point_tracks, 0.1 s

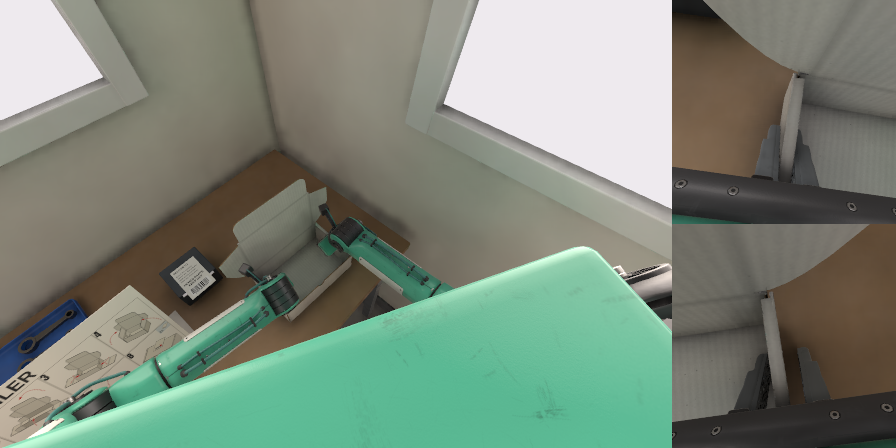R -27 52 958, -28 12 95, 70 -65 29, 28. L -205 195 853, -37 17 92, 71 -59 39, 9. Base. Camera 1655, 0 -55 -84
0: (337.3, 236.3, 0.844)
1: (321.4, 244.0, 0.952)
2: (332.0, 234.1, 0.965)
10: (271.5, 292.2, 0.743)
11: (268.5, 286.8, 0.859)
12: (260.5, 293.6, 0.847)
base: (0.000, 0.000, 0.000)

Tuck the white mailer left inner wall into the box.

0: (338.2, 237.5, 0.847)
1: (322.3, 244.4, 0.955)
2: (332.2, 235.2, 0.968)
10: (272.1, 293.0, 0.748)
11: (268.8, 287.6, 0.863)
12: (261.5, 293.7, 0.853)
